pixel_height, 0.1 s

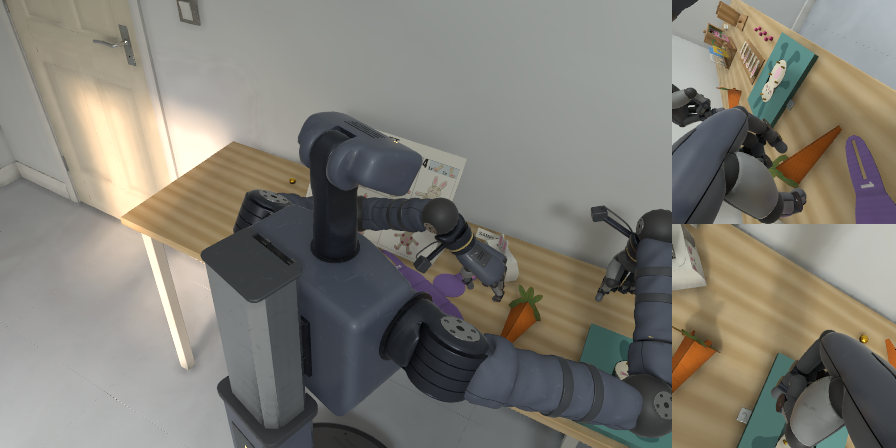R 555 826 772, -34 91 -24, 54 40 74, 0, tips 21 44 80, 17 46 124, 6 44 74, -10 40 66, -23 39 60. L 321 849 810, 21 94 26, -78 0 63, 28, tips 15 -17 124, 15 -76 125, 6 -43 74, -10 -40 66, -21 -39 60. Base. Camera 987, 0 63 78, 100 0 0

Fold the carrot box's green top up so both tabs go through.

done
